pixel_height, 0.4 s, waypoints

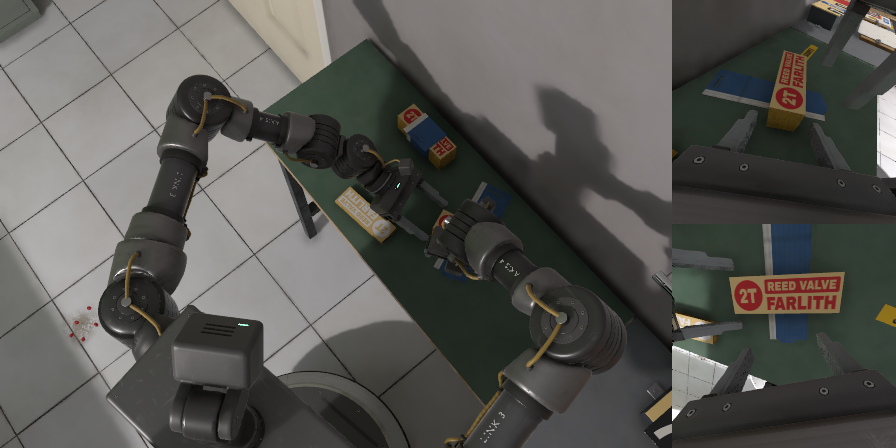R 113 1327 431, -5 99 13, 94 9 -33, 88. L 76 1364 531, 73 53 -43, -51 0 -86, 72. Base. Camera 1400, -8 93 36, 100 9 0

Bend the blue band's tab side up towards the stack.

R448270031485523496500 L432218034 B500500500
